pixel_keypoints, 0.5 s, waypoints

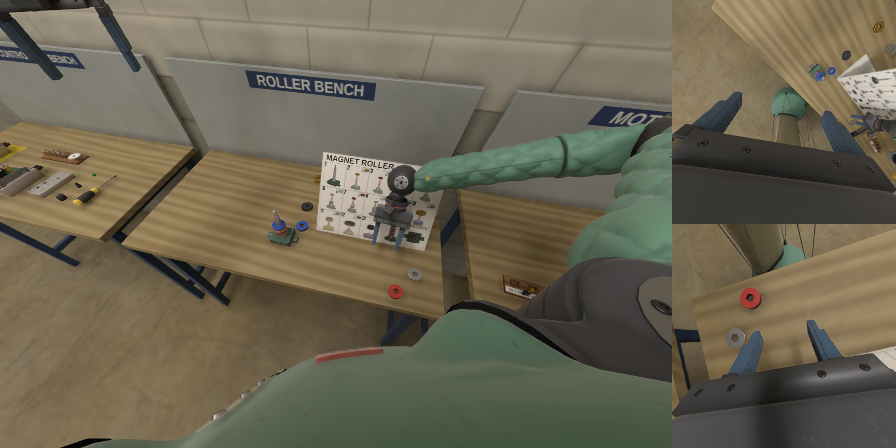R 161 64 729, -16 91 37, -96 -24 17, 62. L -415 -270 383, 0 60 80, 95 -24 19, 110. Base. Head -18 53. Camera 736, 0 -60 -80

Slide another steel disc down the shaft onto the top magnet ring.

R593513512594567511569557511 L178120501 B500500500
